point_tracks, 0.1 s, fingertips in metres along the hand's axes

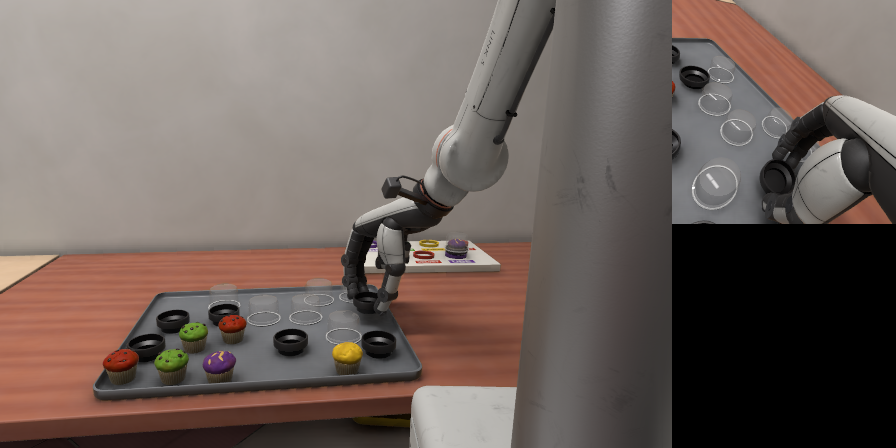R 57 121 783, -16 97 20, -51 -25 82, 44, tips 21 33 177, 34 98 178, 9 99 178, -14 57 88, -30 57 79. Base. Camera 1143, 0 -97 -22
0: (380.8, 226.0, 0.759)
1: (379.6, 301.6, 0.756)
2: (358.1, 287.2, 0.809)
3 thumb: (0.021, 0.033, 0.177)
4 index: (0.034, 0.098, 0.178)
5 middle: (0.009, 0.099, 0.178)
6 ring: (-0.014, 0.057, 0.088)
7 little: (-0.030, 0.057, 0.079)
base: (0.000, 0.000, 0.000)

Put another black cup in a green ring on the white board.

0: (380.9, 220.5, 0.757)
1: (377.1, 294.5, 0.760)
2: (360.5, 283.7, 0.801)
3 thumb: (0.021, 0.040, 0.176)
4 index: (0.033, 0.096, 0.178)
5 middle: (0.009, 0.098, 0.177)
6 ring: (-0.014, 0.058, 0.084)
7 little: (-0.030, 0.058, 0.076)
